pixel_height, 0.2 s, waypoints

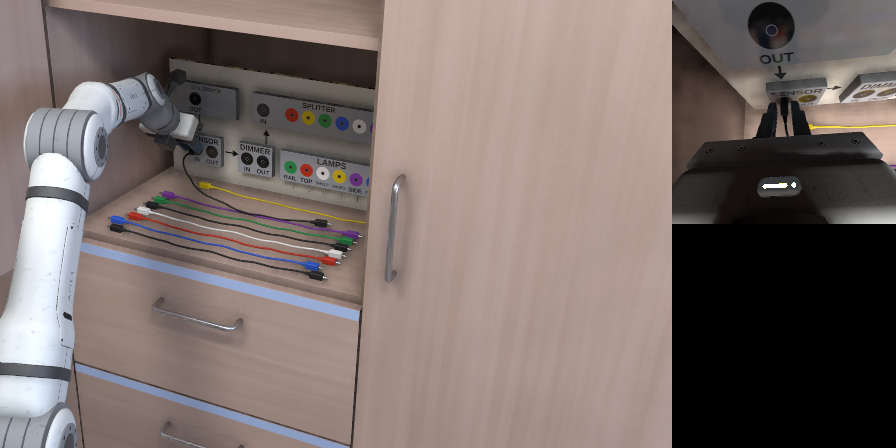R -277 571 1547, 27 67 69, 93 0 -37, 20. Base. Camera 655, 2 43 90, 100 -5 0

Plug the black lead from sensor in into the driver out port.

R188141095 B500500500
